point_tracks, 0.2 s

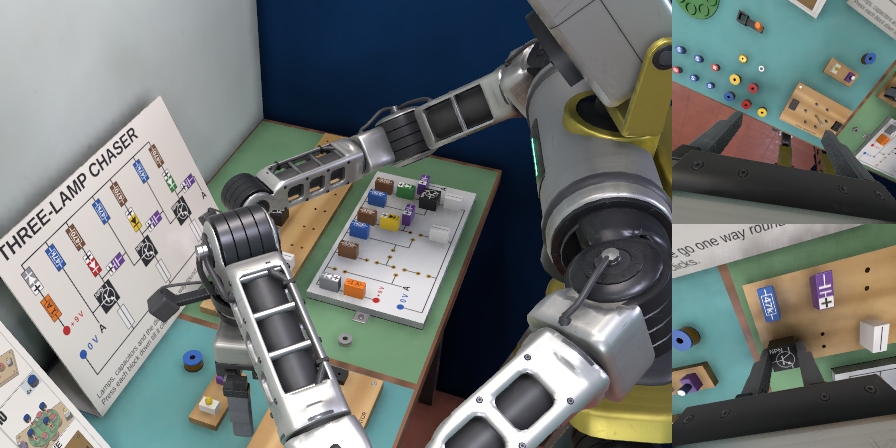R -130 124 1276, -1 77 64, 36 -59 72, 33. L -92 177 880, -1 77 64, 12 -63 77, 110. Base. Camera 1704, 1 -77 -64
0: (250.4, 243.9, 1.200)
1: (247.9, 310.4, 1.257)
2: (262.0, 288.8, 1.295)
10: (246.1, 305.4, 0.803)
11: (263.9, 337.5, 0.929)
12: (241.2, 429.0, 0.830)
base: (0.000, 0.000, 0.000)

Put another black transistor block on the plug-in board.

0: (250.3, 243.8, 1.200)
1: (252.4, 303.5, 1.269)
2: (257.7, 295.3, 1.284)
